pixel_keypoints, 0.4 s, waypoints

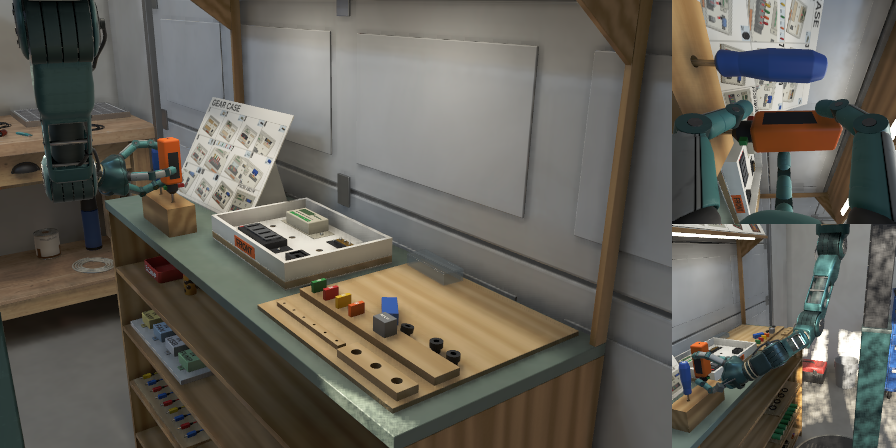R -418 -137 1631, 84 -21 50, 22 -70 -68, 83, tips 0 -50 152, 43 25 153, -43 25 152. Base. Camera 1389, -1 -95 -32

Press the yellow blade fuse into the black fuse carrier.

R264430471316433466315393478t500515500i488493500m512493500 B500500500
